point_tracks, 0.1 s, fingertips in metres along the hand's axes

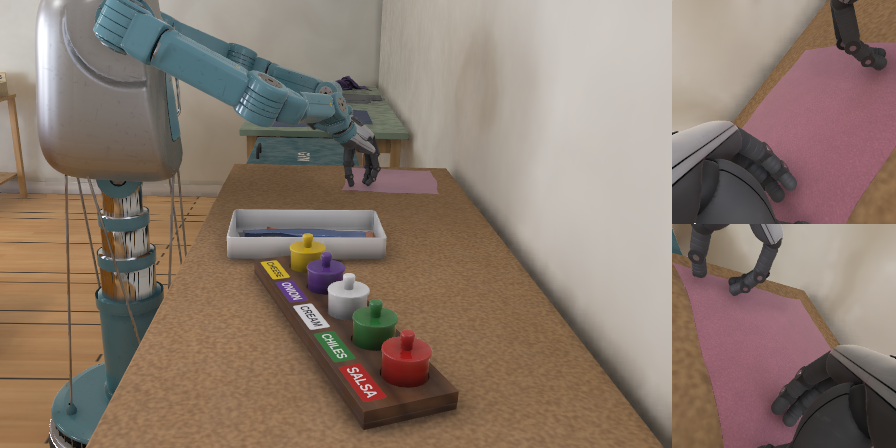R 60 -115 1709, -3 95 32, 85 -14 51, 30, tips 15 24 125, 21 70 125, 4 69 126. L 68 -177 1888, -3 95 32, -95 -13 29, 30, tips 15 -25 124, 21 -70 125, 4 -69 125. Base. Camera 458, 3 -95 -32
0: (359.9, 134.3, 1.671)
1: (350.0, 180.4, 1.696)
2: (365.8, 178.4, 1.721)
3 thumb: (0.015, 0.024, 0.125)
4 index: (0.021, 0.070, 0.125)
5 middle: (0.004, 0.069, 0.126)
10: (360.1, 121.3, 1.850)
11: (350.3, 161.5, 1.895)
12: (366.7, 163.2, 1.881)
13 thumb: (0.015, -0.025, 0.124)
14 index: (0.021, -0.070, 0.125)
15 middle: (0.004, -0.069, 0.125)
base: (0.000, 0.000, 0.000)

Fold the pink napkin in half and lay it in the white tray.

0: (360.1, 137.2, 1.673)
1: (350.2, 183.3, 1.699)
2: (366.0, 181.1, 1.724)
5 middle: (0.004, 0.070, 0.125)
10: (360.7, 124.1, 1.852)
11: (351.0, 164.3, 1.898)
12: (367.3, 165.9, 1.883)
14 index: (0.021, -0.069, 0.125)
15 middle: (0.005, -0.070, 0.125)
